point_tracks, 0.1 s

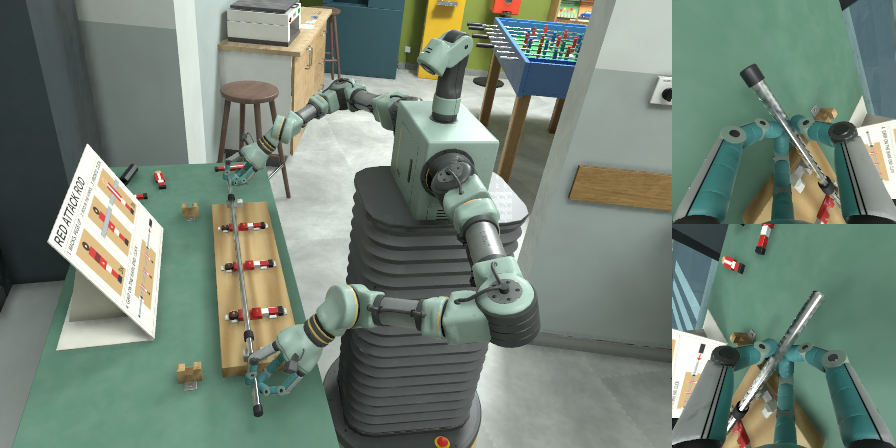R -340 -144 1717, -73 64 22, 64 55 53, 8, tips 0 -17 146, 6 7 143, -6 7 143. L -150 304 1019, -73 65 21, -64 -55 -53, 8, tips 0 17 146, 6 -7 143, -6 -7 142. Base. Camera 1695, 6 -85 -53
0: (255.8, 153.6, 1.690)
1: (226.6, 175.9, 1.710)
2: (233.0, 181.0, 1.725)
3: (0.000, -0.017, 0.146)
4: (0.006, 0.007, 0.143)
5: (-0.006, 0.007, 0.143)
10: (301.6, 343.7, 0.993)
11: (251.5, 378.4, 1.011)
12: (262.0, 384.1, 1.026)
13: (0.000, 0.017, 0.146)
14: (0.006, -0.007, 0.143)
15: (-0.006, -0.007, 0.142)
base: (0.000, 0.000, 0.000)

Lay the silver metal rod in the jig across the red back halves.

0: (259.3, 155.1, 1.696)
1: (231.1, 178.2, 1.717)
2: (235.7, 181.8, 1.728)
3: (0.000, -0.002, 0.139)
4: (-0.005, -0.003, 0.135)
5: (0.004, -0.002, 0.136)
10: (307.4, 345.6, 0.999)
11: (259.0, 380.9, 1.019)
12: (266.5, 384.9, 1.030)
13: (0.000, 0.002, 0.138)
14: (-0.004, 0.002, 0.135)
15: (0.003, 0.002, 0.135)
